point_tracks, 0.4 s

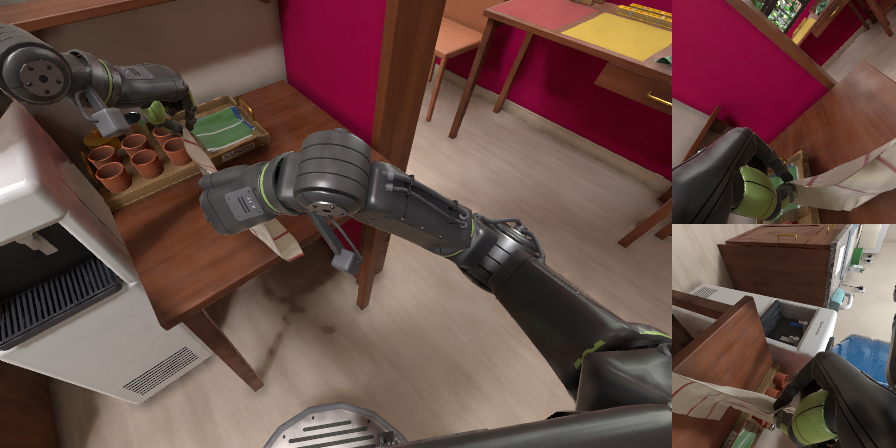R -139 -36 466, -25 -26 93, -89 45 -12, 0, tips 11 39 123, 18 49 123, 6 45 63, -10 43 56, -22 41 51. L -264 -169 549, -4 33 94, -66 70 -28, 0, tips 15 -40 124, 17 -54 125, 6 -45 63, -10 -43 56, -22 -42 51. Base. Head -8 52. Camera 536, 0 -61 -79
0: (238.4, 218.6, 0.354)
1: (247.1, 195.8, 0.467)
2: (234.7, 201.7, 0.465)
3: (0.011, 0.039, 0.123)
4: (0.018, 0.049, 0.123)
5: (0.006, 0.045, 0.063)
6: (-0.010, 0.043, 0.056)
7: (-0.022, 0.041, 0.051)
10: (147.3, 71.5, 0.436)
11: (178.7, 129.3, 0.546)
12: (187.8, 122.2, 0.551)
13: (0.015, -0.040, 0.124)
14: (0.017, -0.054, 0.125)
15: (0.006, -0.045, 0.063)
16: (-0.010, -0.043, 0.056)
17: (-0.022, -0.042, 0.051)
base: (0.000, 0.000, 0.000)
head: (-0.140, 0.908)

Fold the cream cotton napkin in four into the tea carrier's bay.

0: (218.3, 245.3, 0.361)
1: (232.4, 215.5, 0.474)
2: (220.2, 221.6, 0.472)
3: (0.016, 0.051, 0.119)
4: (0.019, 0.042, 0.120)
6: (-0.010, 0.042, 0.056)
7: (-0.021, 0.041, 0.052)
10: (131.0, 95.3, 0.442)
11: (166.8, 147.2, 0.553)
12: (175.7, 139.9, 0.558)
13: (0.016, -0.051, 0.120)
14: (0.018, -0.044, 0.121)
16: (-0.011, -0.043, 0.056)
head: (-0.142, 0.907)
